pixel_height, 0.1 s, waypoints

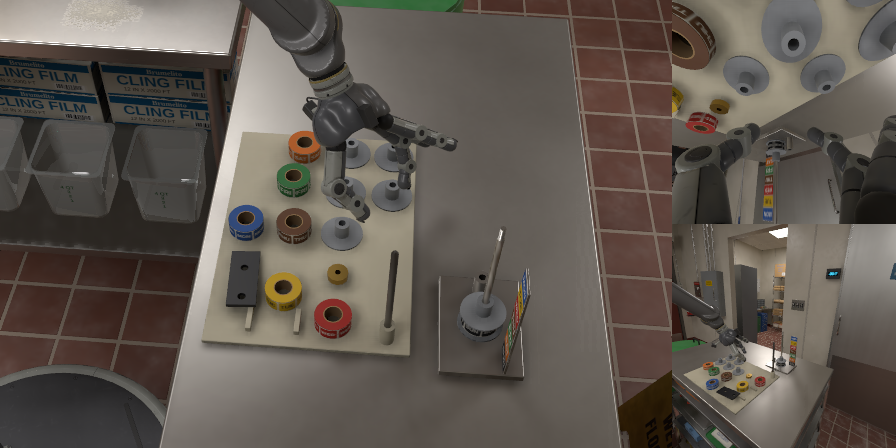R 80 1043 896, 40 83 -38, 75 -6 66, 63, tips 0 -44 176, 30 125 157, 0 42 178, -30 125 157. Base. Camera 1137, 1 78 62, 100 -1 0

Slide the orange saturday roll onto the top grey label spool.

R328137094500498501501t500499500i500500500r500500500 B500500500
